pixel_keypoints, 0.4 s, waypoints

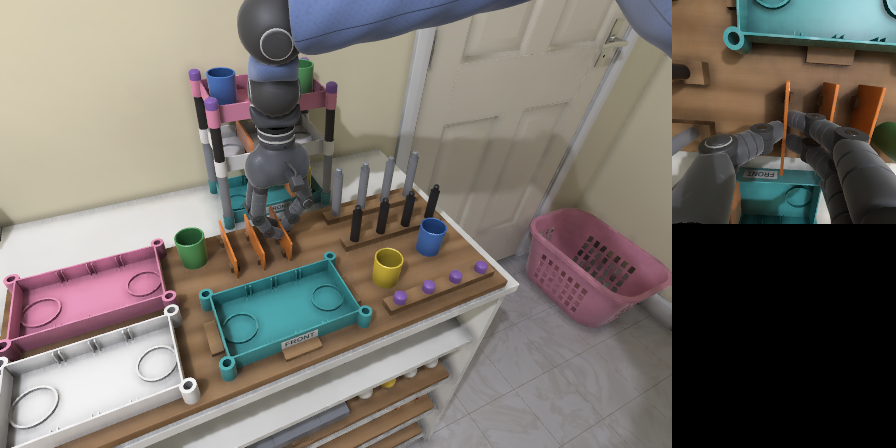R -105 0 767, -5 75 66, -90 25 -36, 0, tips 0 -10 175, 15 11 177, -15 10 177. Base. Camera 577, 6 -75 -66

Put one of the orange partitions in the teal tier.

R443394456451477462438482459t500524485i500478490m500478490 B500500500
